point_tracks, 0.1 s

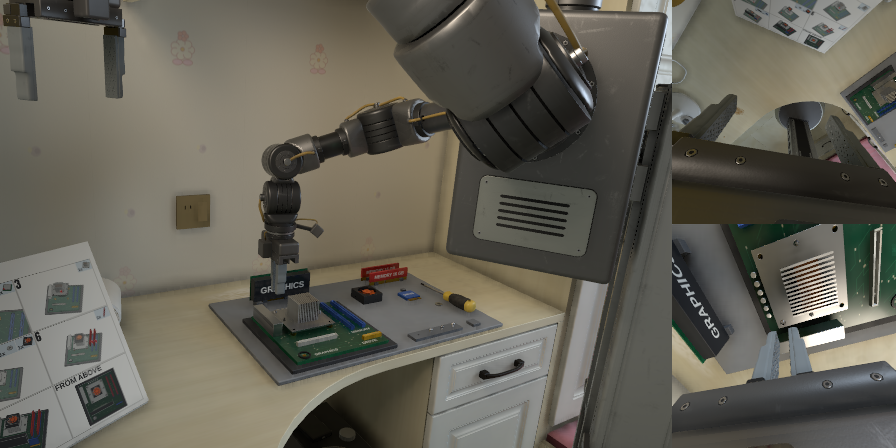R -131 142 1254, -7 96 27, 47 27 -84, 13. L -303 -157 642, -7 96 27, 41 -22 88, 110. Base. Camera 1351, 7 -96 -27
0: (278.9, 235.1, 1.222)
1: (274.2, 283.2, 1.268)
2: (279.7, 288.5, 1.241)
10: (66.4, -24.6, 0.610)
11: (115.8, 87.2, 0.700)
12: (21.8, 87.8, 0.585)
base: (0.000, 0.000, 0.000)

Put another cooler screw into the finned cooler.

0: (296.7, 226.7, 1.218)
1: (289.5, 274.8, 1.266)
2: (299.0, 280.7, 1.235)
10: (67.3, -25.0, 0.610)
11: (116.4, 86.8, 0.700)
12: (22.7, 87.2, 0.585)
